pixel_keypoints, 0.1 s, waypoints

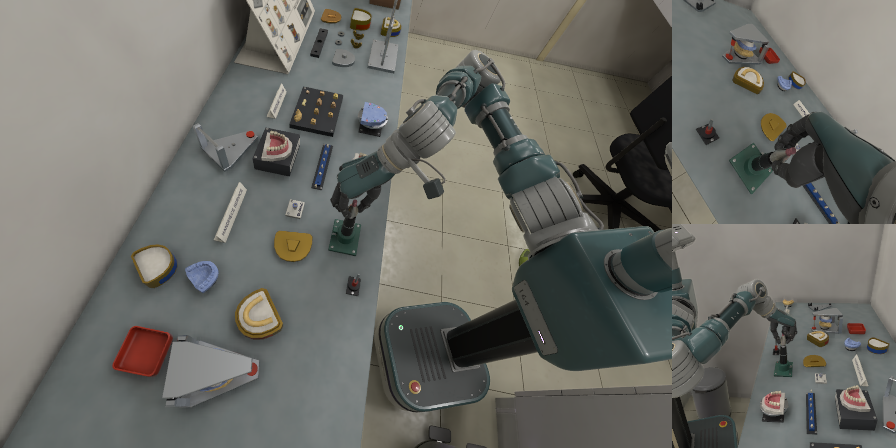R 36 -32 666, -10 49 86, -96 16 -21, 13, tips 15 30 124, 23 59 126, 7 59 125, -10 42 56, -22 42 51. Base. Camera 693, 10 -49 -87

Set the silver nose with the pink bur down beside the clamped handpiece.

R526420495520474493511476497t503526490i497484494m498488494r501499500l500500500 B500500500
